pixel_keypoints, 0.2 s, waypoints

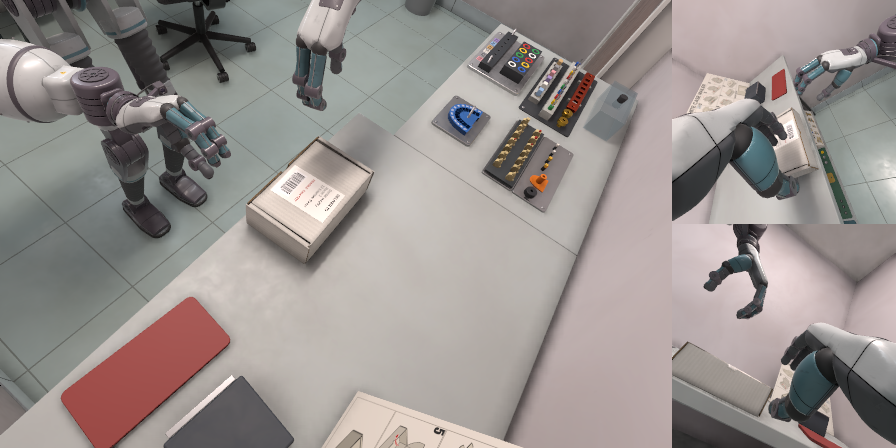R -218 -110 680, 65 73 20, 50 -21 -84, 67, tips 21 14 153, 30 102 154, 6 102 154. L -20 -248 676, -1 49 87, 42 -79 45, 72, tips 20 -12 153, 31 -104 155, 6 -103 155. Base. Camera 1498, 18 -50 -85

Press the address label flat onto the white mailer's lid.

R299324448348423455358395442t500499500i500502500m500501500 L499148503507228501487273505t500500500i499501500m500500500 B500500500
